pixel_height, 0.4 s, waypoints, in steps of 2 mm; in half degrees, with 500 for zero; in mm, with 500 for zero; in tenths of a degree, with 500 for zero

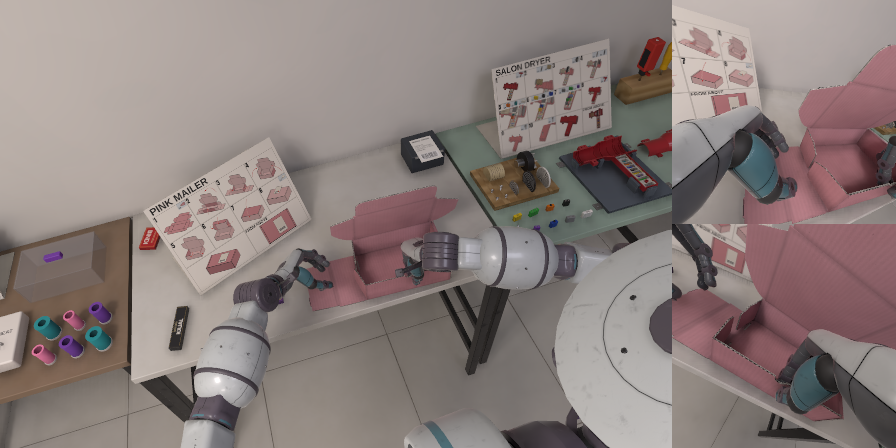R 98 1113 722, 1 100 -8, -23 8 97, 0, tips 21 47 153, 29 64 154, 6 64 154. L -150 1086 728, 69 71 15, 22 -1 -98, 45, tips 21 -25 153, 30 -91 154, 6 -90 155. Base. Camera 2029, -8 77 64, 99 11 0

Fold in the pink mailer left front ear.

R414277454499500499501t504531486i499479490m501491495 L331270481506504506501t500500500i500500500m500500500 B500500500
